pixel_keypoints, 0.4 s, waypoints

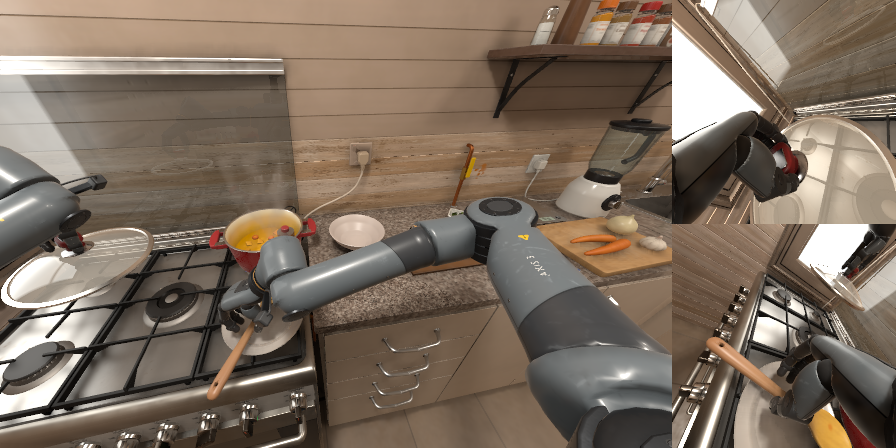R -196 224 495, 0 84 54, -98 -10 15, 30, tips 17 24 123, 26 70 124, 6 70 124, -15 70 121. L -567 40 480, -11 79 61, 85 39 -35, 28, tips 17 -22 123, 26 -69 124, 6 -64 123, -14 -62 121. Base. Head -15 34. Camera 519, 0 -83 -56

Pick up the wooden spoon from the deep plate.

R400605525421660523404656521t500500500i500500500m500500500r500500500 L196451495240530502233520491t503475494i499517496m500510495r500500500 B500500500 E500500
